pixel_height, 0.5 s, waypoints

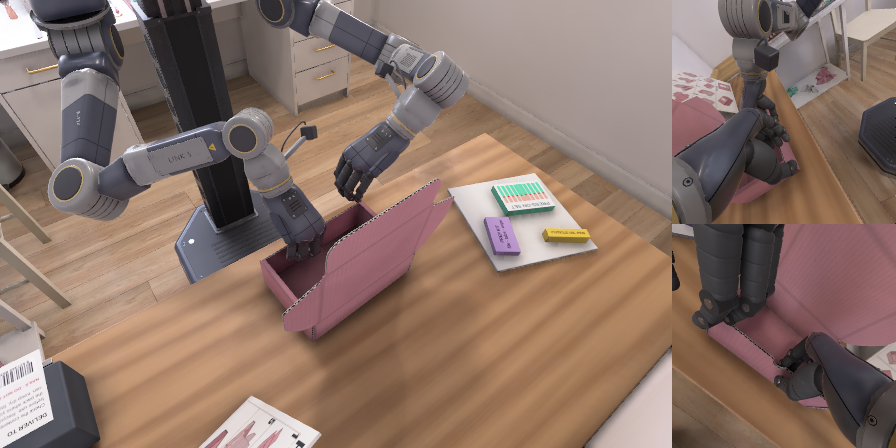R -43 590 432, -4 100 6, 70 7 -71, 0, tips 15 38 124, 21 50 125, 5 51 124, -12 48 121, -28 50 109. L 48 526 537, -13 99 8, 82 6 56, 30, tips 15 -24 124, 21 -69 125, 4 -70 125, -12 -70 122, -28 -72 109. Base. Camera 639, 2 77 63, 100 -2 0

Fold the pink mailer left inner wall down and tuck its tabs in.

R309244046500500501500t501532484i497476486m500498499r501494497l500500500 L358182109500500501500t500500500i500500500m500500500r500500500l500500500 B539570443
